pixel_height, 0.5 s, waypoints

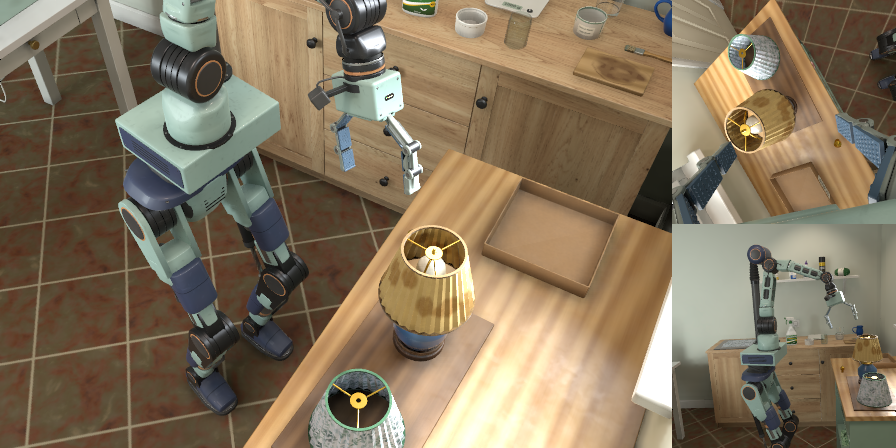R 73 821 794, 15 93 -32, -65 34 68, 138. Base. Camera 1174, 0 76 65, 100 0 0

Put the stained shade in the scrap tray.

R350203339483473528500 B500500500
